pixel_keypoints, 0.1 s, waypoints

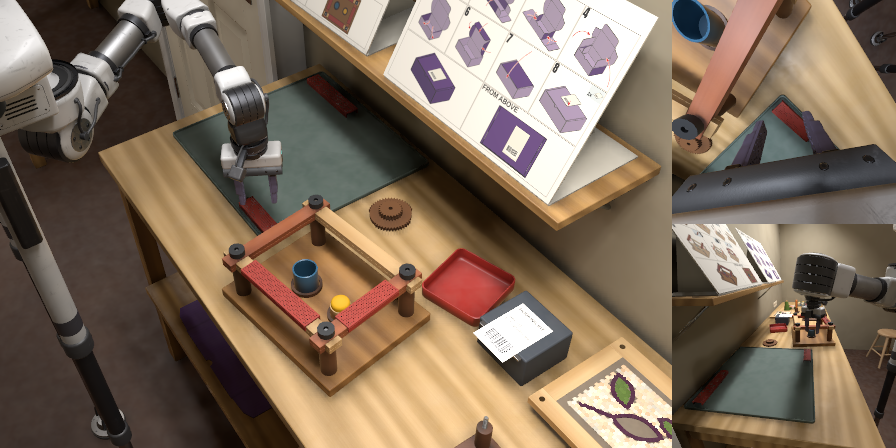R -153 -54 1611, 5 71 70, -100 6 1, 51. Base. Camera 2018, -4 -71 -70

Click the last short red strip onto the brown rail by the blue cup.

R412385523436447526402460517 B499500500
